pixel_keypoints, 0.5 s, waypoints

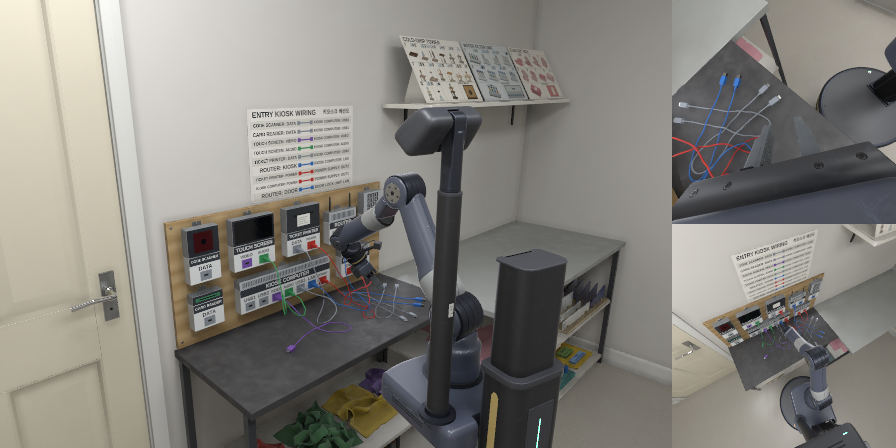R 149 215 1691, 57 75 33, 20 26 -94, 32. Base. Camera 820, 0 -96 -27

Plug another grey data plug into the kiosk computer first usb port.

R540555550559593527557601529 B500500500
